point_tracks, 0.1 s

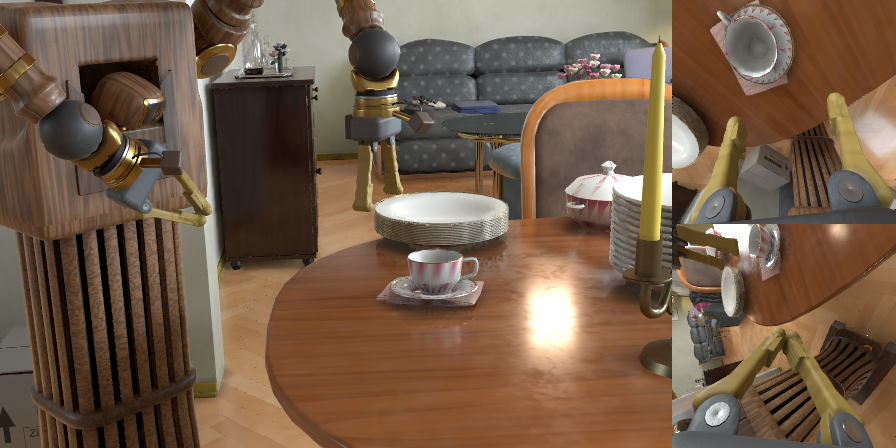R -187 -15 1127, 61 46 64, -45 87 -20, 0. L 64 -44 1261, 4 97 25, -44 25 -86, 100. Camera 450, -4 -97 -26
0: (128.0, 166.8, 1.049)
1: (200.2, 205.2, 1.129)
2: (193.1, 218.1, 1.125)
10: (375.2, 114.2, 1.230)
11: (361.1, 202.7, 1.209)
12: (392.7, 185.5, 1.312)

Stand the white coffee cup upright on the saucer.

0: (126.4, 166.0, 1.048)
1: (198.3, 205.2, 1.128)
2: (191.1, 218.0, 1.124)
10: (365.7, 111.2, 1.230)
11: (350.9, 199.6, 1.209)
12: (383.4, 182.7, 1.312)
